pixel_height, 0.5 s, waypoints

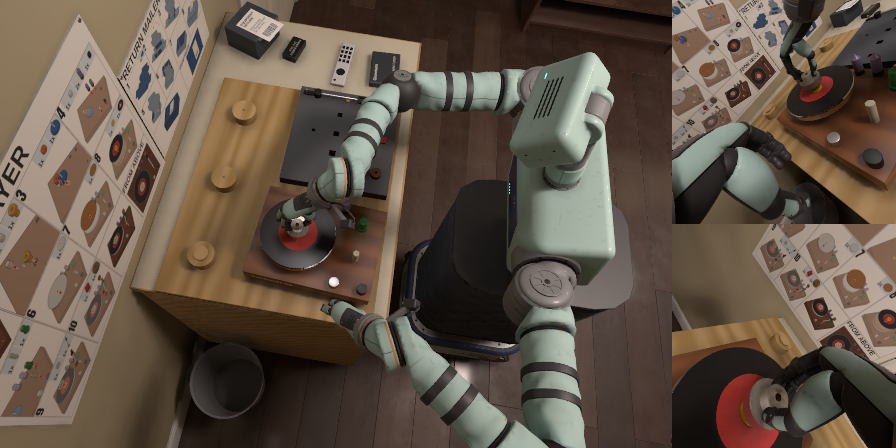R -45 952 398, 0 100 0, -99 0 -11, 19, tips 13 24 104, 21 56 105, 5 55 104. L 61 931 190, 6 99 12, 88 1 -47, 38, tips 12 -14 104, 17 -65 105, 4 -64 105. Base. Camera 1095, 4 92 39, 100 -4 0

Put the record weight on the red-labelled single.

R297226126500500500485t502515496i498490497m500494498 L346315164500500500501t500500500i500500500m500500500 B500500500
